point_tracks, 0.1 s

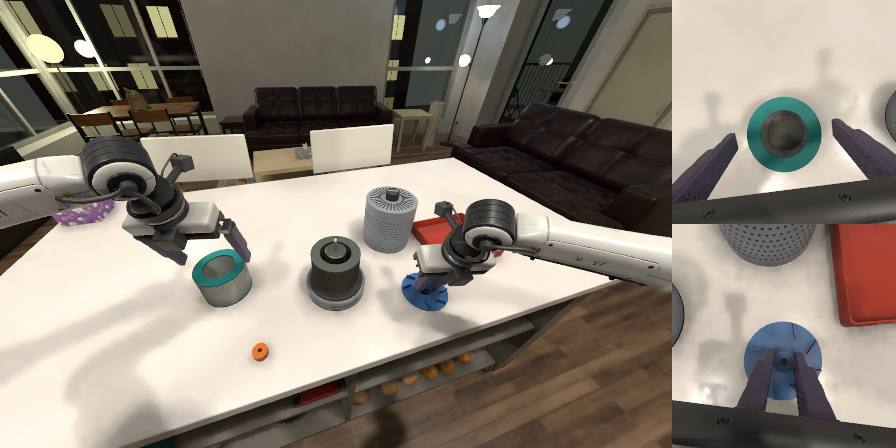R 219 148 542, -2 56 83, 100 -4 5, 26. L -267 73 491, -2 54 84, 100 -4 5, 128. Base. Head -5 38. Camera 474, 0 -79 -62
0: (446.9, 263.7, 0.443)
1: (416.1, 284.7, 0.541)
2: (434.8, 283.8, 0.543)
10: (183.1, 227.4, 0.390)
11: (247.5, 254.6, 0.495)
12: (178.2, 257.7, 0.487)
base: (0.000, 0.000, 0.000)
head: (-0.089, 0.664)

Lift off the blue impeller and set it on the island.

0: (446.6, 263.9, 0.443)
1: (413.3, 285.1, 0.541)
2: (437.3, 283.8, 0.544)
10: (183.3, 227.4, 0.391)
11: (247.5, 254.6, 0.495)
12: (178.3, 257.7, 0.488)
